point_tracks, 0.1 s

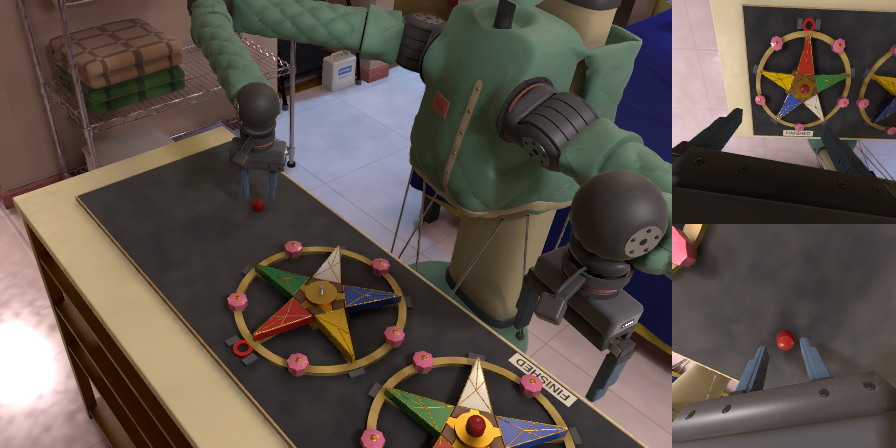R -165 -68 1325, -6 78 63, -100 -8 1, 44. L 264 152 738, -6 78 63, -49 -57 66, 110. Camera 842, 6 -78 -63
0: (256.9, 143.1, 1.250)
1: (272.9, 192.5, 1.325)
2: (243.0, 190.1, 1.325)
10: (588.3, 278.2, 0.663)
11: (519.2, 314.7, 0.781)
12: (599.2, 391.8, 0.695)

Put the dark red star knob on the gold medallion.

0: (256.6, 144.2, 1.251)
1: (272.6, 193.5, 1.326)
2: (242.8, 191.1, 1.327)
10: (588.5, 278.3, 0.663)
11: (519.3, 314.7, 0.781)
12: (599.2, 391.8, 0.695)
